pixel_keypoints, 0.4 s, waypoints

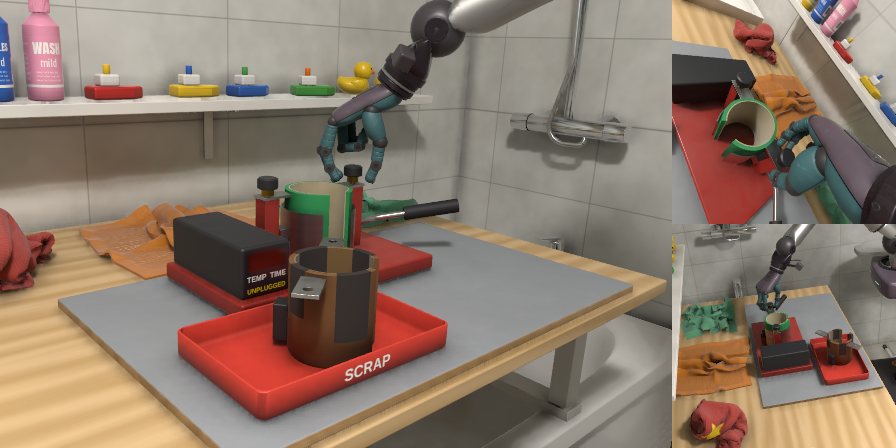R 26 -76 940, -1 96 27, -96 -9 27, 36, tips 14 21 124, 24 72 125, 6 73 125, -10 40 66, -21 39 59. Camera 324, 4 -96 -26

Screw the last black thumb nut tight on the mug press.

R520294505529413528502417481t500500500i500501500m500500501r500500500l500500500
